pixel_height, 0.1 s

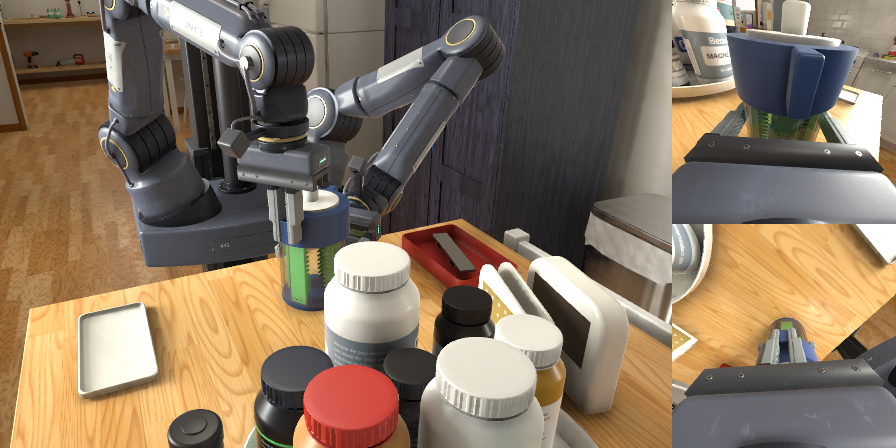R -70 311 659, 0 100 0, -89 1 45, 11. L -41 379 717, -49 13 -86, -87 0 49, 98. Base. Camera 443, -1 41 91, 100 2 0

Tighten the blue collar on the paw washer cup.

R272227132500543500489 L312256064500500500490
